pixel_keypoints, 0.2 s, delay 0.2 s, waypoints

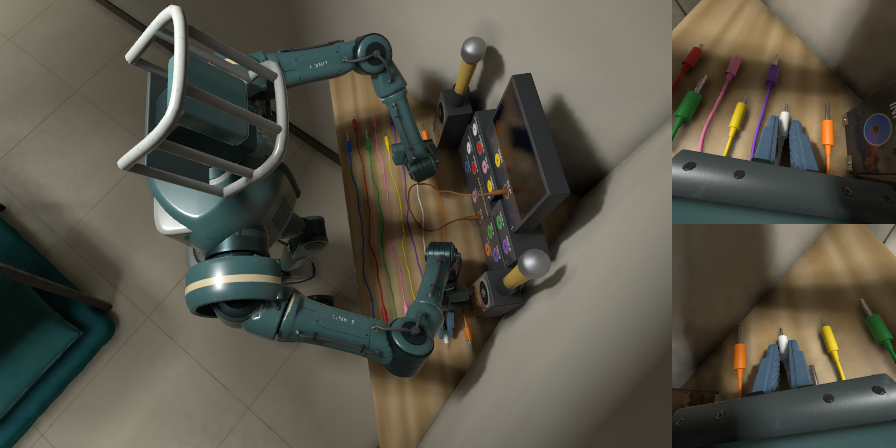R 270 267 1130, 12 94 33, -99 13 1, 13. L 204 -241 1324, -5 -49 87, 99 -13 -1, 15. Base. Camera 1981, -5 -35 -94

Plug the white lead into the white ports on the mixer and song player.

R604595500611658500603661500 L578395501572373501565374501 B499500500
